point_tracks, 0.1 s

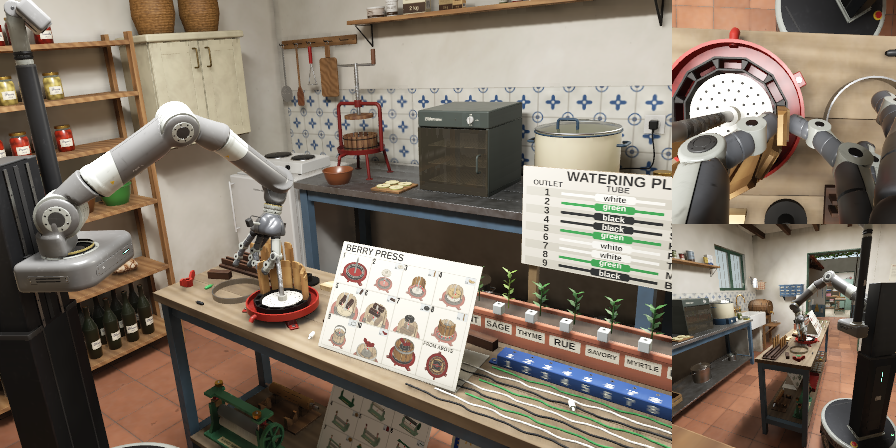R -237 139 1835, -18 98 2, -74 -15 65, 5, tips 0 -16 175, 30 95 176, 0 12 177, -30 94 177. Base. Camera 799, -8 -95 -30
0: (267.9, 229.4, 1.833)
1: (263.9, 266.9, 1.827)
2: (258.8, 265.3, 1.843)
3: (0.000, -0.016, 0.175)
4: (0.030, 0.095, 0.176)
5: (0.000, 0.012, 0.177)
6: (-0.030, 0.094, 0.177)
base: (0.000, 0.000, 0.000)

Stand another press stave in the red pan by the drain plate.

0: (268.7, 232.7, 1.834)
1: (264.2, 270.0, 1.831)
2: (260.1, 268.7, 1.844)
3: (0.000, 0.007, 0.163)
5: (0.000, -0.024, 0.156)
